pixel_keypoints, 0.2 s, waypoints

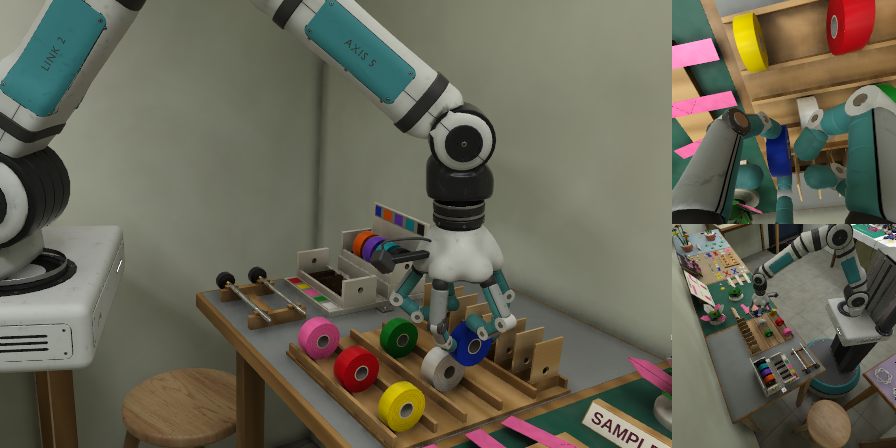R 149 140 811, 4 95 32, 56 -29 77, 48, tips 0 -18 143, 25 -8 109, 16 22 109, -29 42 148, -26 -9 108. Base. Camera 448, 4 -96 -28

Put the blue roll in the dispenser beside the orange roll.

R583452636574583642591563622t500504498i500500500m499499501r503494499l500500500 B500500500
